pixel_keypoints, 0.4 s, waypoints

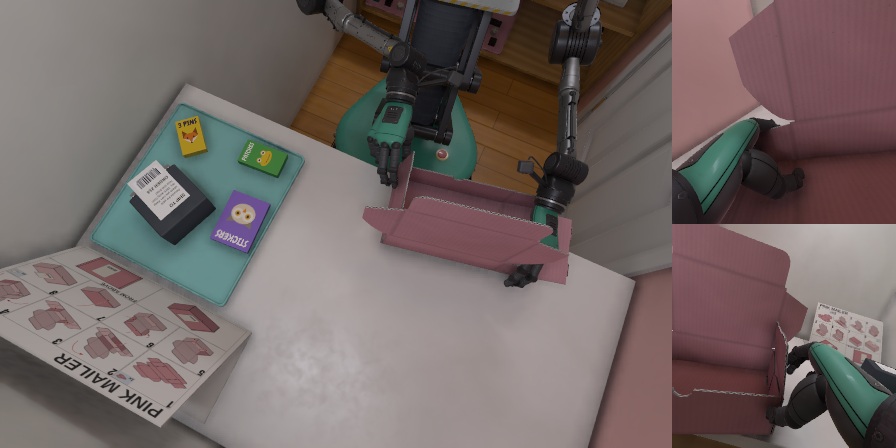R 130 -108 879, 13 79 60, -50 57 -65, 59, tips 15 9 125, 22 85 125, 6 82 125, -10 41 61, -22 40 55. L 354 79 891, -51 59 62, -8 -76 65, 59, tips 27 -23 123, 25 -100 124, 6 -94 125, -10 -40 64, -22 -40 58. Base. Camera 1696, -1 -29 -96

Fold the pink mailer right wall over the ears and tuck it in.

R571356485570414501564446504t500502500i501498500m500501500r500500503l501500502 L704512528653533533667587524t489518502i498504502m500500500r500500500l500500500 B500500500
